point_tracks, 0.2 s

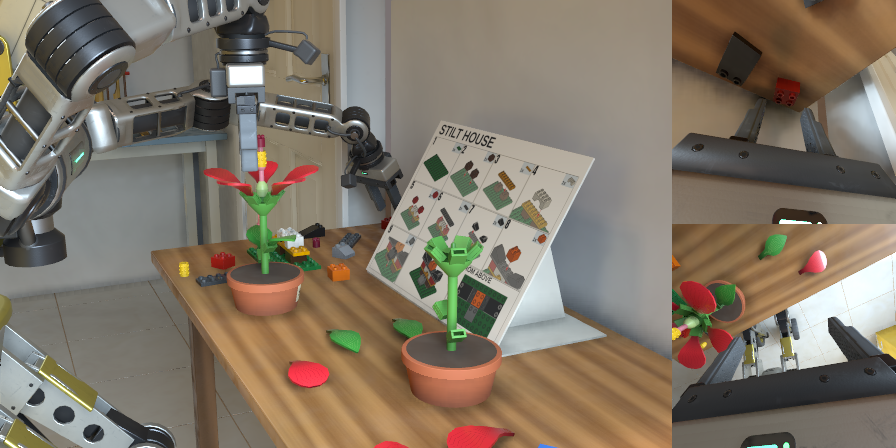R -117 -94 1126, 2 97 26, 13 25 -96, 110. L 114 -37 1799, 37 77 53, -66 -18 73, 47. Base. Camera 475, -2 -97 -26
0: (243.2, 61.2, 1.096)
1: (245.7, 144.8, 1.189)
2: (248.6, 161.6, 1.064)
10: (369.0, 160.1, 1.736)
11: (377.6, 202.9, 1.823)
12: (399.8, 208.2, 1.774)
base: (0.000, 0.000, 0.000)

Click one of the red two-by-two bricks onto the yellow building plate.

10: (369.1, 168.8, 1.740)
11: (377.6, 211.1, 1.828)
12: (399.7, 216.7, 1.779)
